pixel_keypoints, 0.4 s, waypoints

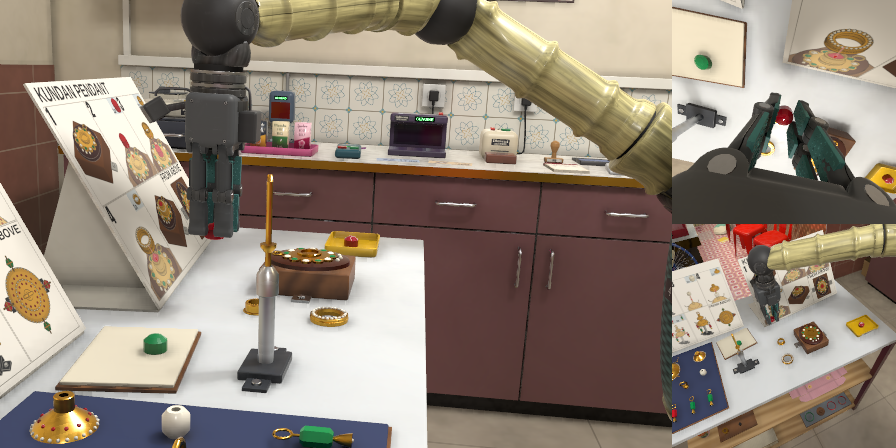R -145 -7 870, -6 98 21, 9 -20 98, 21. Camera 1152, 4 -98 -21

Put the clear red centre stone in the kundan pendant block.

R458342605456482607454474597
